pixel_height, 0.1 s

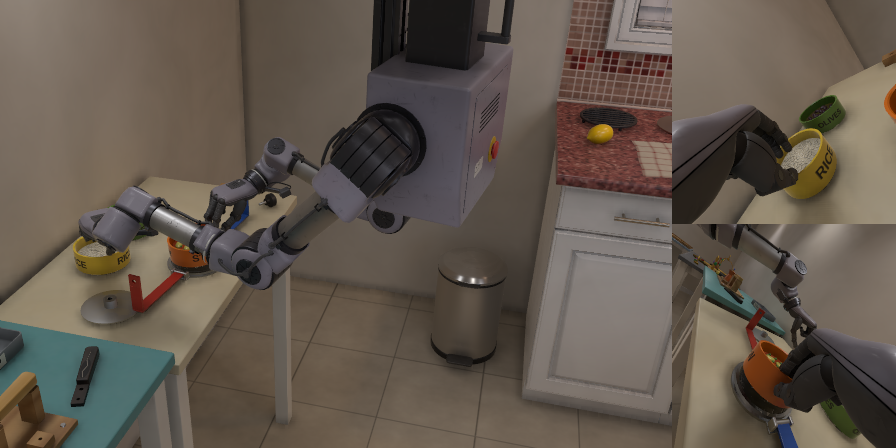R -267 868 1557, -37 88 -29, -70 -47 -54, 0, tips 15 40 123, 21 54 125, 5 54 125, -12 42 56, -28 39 51. L -504 848 1456, -23 89 39, 45 46 -77, 23, tips 15 -28 124, 22 -66 126, 5 -66 125, -11 -40 66, -27 -38 59. Base. Camera 932, 1 48 88, 100 -2 0

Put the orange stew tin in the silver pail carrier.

R218233056497500506500t506535481i498479490m500480488r500499500l500500500 L106243084500500500501t500499500i500500500m500501500r500500500l500500500 B500500500
